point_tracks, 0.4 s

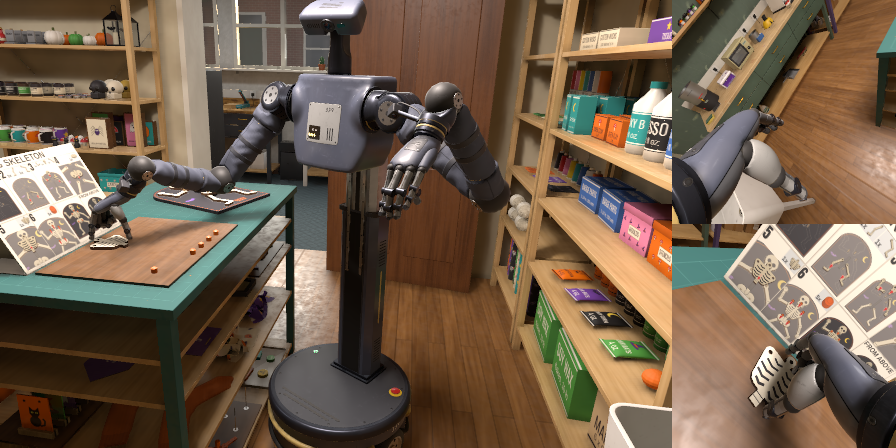R -657 34 1379, -2 95 32, -100 0 -9, 62, tips 15 -6 124, 15 99 126, 6 43 74, -10 40 66, -21 39 60. L 129 -37 932, -3 95 32, 64 -23 74, 96, tips 15 12 123, 21 -106 124, 4 -106 125, -13 -107 122, -28 -104 102. Base. Camera 1382, 3 -95 -32
0: (103.7, 194.6, 1.341)
1: (123.7, 234.5, 1.383)
2: (94.4, 234.6, 1.376)
3: (0.015, -0.006, 0.124)
4: (0.015, 0.099, 0.126)
5: (0.006, 0.043, 0.074)
6: (-0.010, 0.040, 0.066)
7: (-0.021, 0.039, 0.060)
10: (405.3, 142.7, 0.894)
11: (416.1, 198.3, 0.974)
12: (384.3, 210.1, 0.889)
13: (0.015, 0.012, 0.123)
14: (0.021, -0.106, 0.124)
15: (0.004, -0.106, 0.125)
16: (-0.013, -0.107, 0.122)
17: (-0.028, -0.104, 0.102)
base: (0.000, 0.000, 0.000)

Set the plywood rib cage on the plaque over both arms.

0: (104.4, 200.2, 1.346)
1: (124.3, 239.7, 1.388)
2: (95.1, 239.9, 1.380)
6: (-0.010, 0.040, 0.065)
10: (405.3, 142.8, 0.894)
11: (416.0, 198.3, 0.974)
12: (384.3, 210.1, 0.889)
